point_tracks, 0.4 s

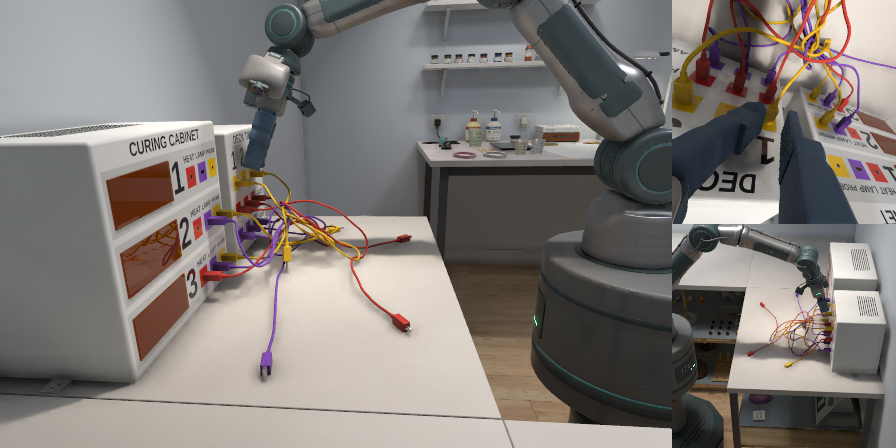R -157 -115 798, -30 95 10, 5 12 -99, 21. Base. Camera 314, -3 -95 -30
0: (269.8, 99.9, 0.786)
1: (253.4, 162.3, 0.819)
2: (250.3, 161.9, 0.778)
base: (0.000, 0.000, 0.000)

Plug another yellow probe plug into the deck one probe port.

0: (263.8, 97.0, 0.759)
1: (259.8, 164.3, 0.793)
2: (264.7, 164.3, 0.755)
